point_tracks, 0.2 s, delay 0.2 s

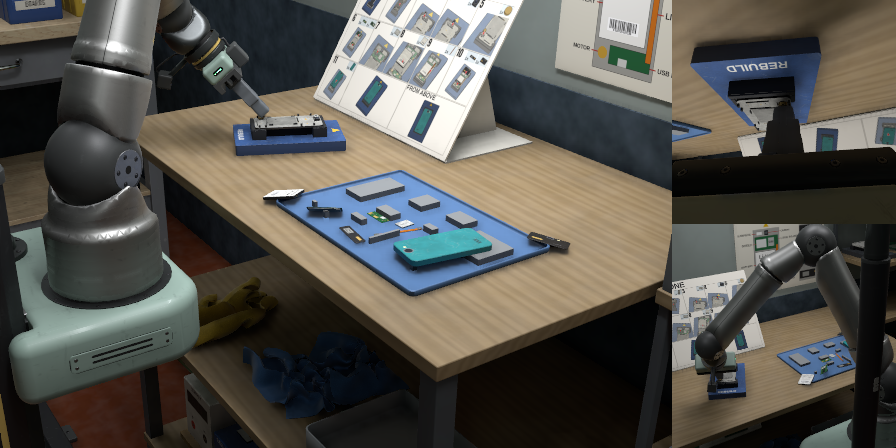R -129 -198 1564, 64 66 39, -14 -40 91, 0. Camera 531, 0 -91 -42
0: (210.8, 56.3, 1.517)
1: (259.9, 109.1, 1.555)
2: (259.2, 105.8, 1.573)

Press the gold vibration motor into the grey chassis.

0: (211.5, 48.7, 1.509)
1: (260.4, 102.5, 1.547)
2: (259.8, 98.8, 1.566)
